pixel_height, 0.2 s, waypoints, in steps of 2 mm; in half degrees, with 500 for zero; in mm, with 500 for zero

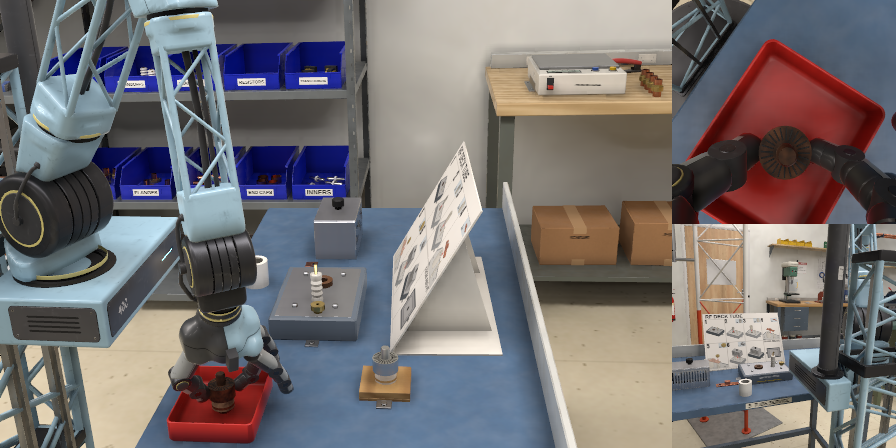R -204 668 1069, -13 92 38, 92 -3 39, 34, tips 0 -29 175, 30 94 176, 0 28 177, -30 95 176. Camera 1520, -1 36 93, 100 4 0

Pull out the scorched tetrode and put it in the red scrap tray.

R220385425500500500485t500530487i500500500m500454477r500500500
